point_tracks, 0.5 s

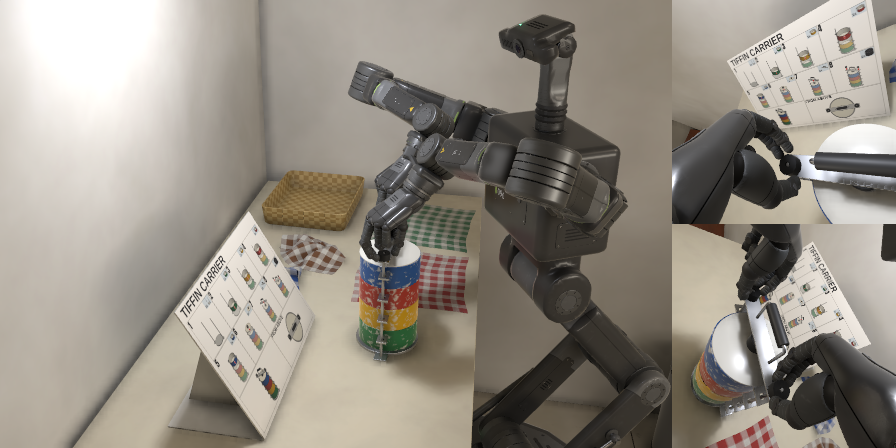R 135 -12 1589, 0 90 44, -82 25 -51, 17, tips 14 30 124, 24 60 125, 5 64 125, -10 43 56, -22 42 51. L 98 55 1450, 0 90 44, 95 -15 29, 28, tips 15 -25 124, 23 -69 125, 7 -68 125, -10 -40 66, -21 -39 59. Base. Camera 954, 0 -90 -44
0: (398.4, 166.9, 1.536)
1: (402.7, 215.6, 1.598)
2: (389.8, 219.7, 1.580)
3: (0.014, 0.030, 0.124)
4: (0.024, 0.060, 0.125)
5: (0.005, 0.064, 0.125)
6: (-0.010, 0.043, 0.056)
7: (-0.022, 0.042, 0.051)
10: (385.3, 195.9, 1.397)
11: (394.7, 248.6, 1.457)
12: (372.6, 252.4, 1.443)
13: (0.015, -0.025, 0.124)
14: (0.023, -0.069, 0.125)
15: (0.007, -0.068, 0.125)
16: (-0.010, -0.040, 0.066)
17: (-0.021, -0.039, 0.059)
base: (0.000, 0.000, 0.000)

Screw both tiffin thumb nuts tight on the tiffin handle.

0: (398.3, 166.7, 1.536)
1: (400.0, 216.3, 1.595)
2: (392.3, 218.8, 1.583)
3: (0.016, 0.046, 0.120)
4: (0.023, 0.055, 0.123)
5: (0.005, 0.055, 0.121)
6: (-0.010, 0.042, 0.056)
10: (385.4, 195.8, 1.398)
11: (392.3, 246.6, 1.465)
12: (375.0, 254.1, 1.437)
